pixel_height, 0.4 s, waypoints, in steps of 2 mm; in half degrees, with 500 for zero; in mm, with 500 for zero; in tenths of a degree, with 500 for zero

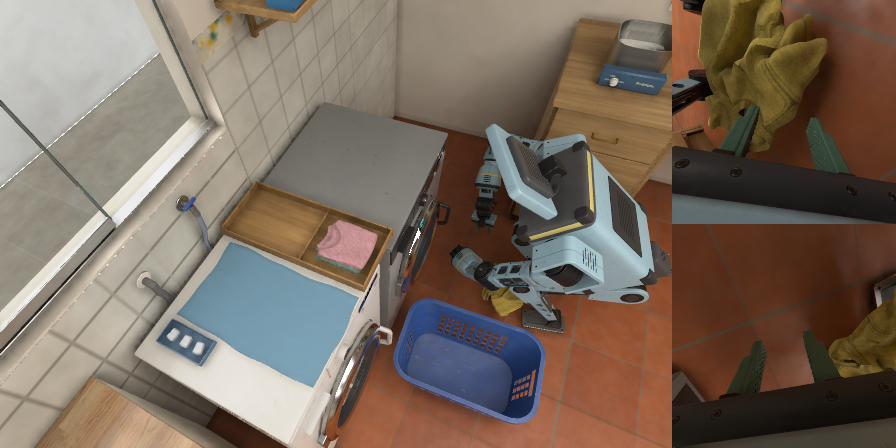R 595 1808 1181, 18 98 -5, 84 -18 -52, 44. L 565 1904 971, 64 74 -19, -71 67 22, 55. Base. Camera 2023, -8 82 57, 100 10 0

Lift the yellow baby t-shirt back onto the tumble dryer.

R483229108 L485277047500500500500 B500500500
